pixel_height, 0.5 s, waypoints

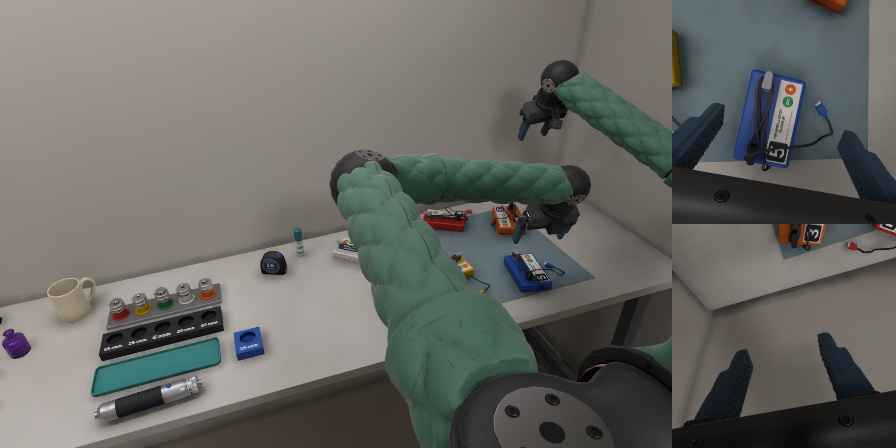R 526 557 1279, -3 89 46, -98 6 -17, 60. L 458 710 983, -3 91 40, 100 0 6, 102. Camera 845, -4 54 84, 100 8 0

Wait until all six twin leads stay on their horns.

R532132288 L554242104497470500435
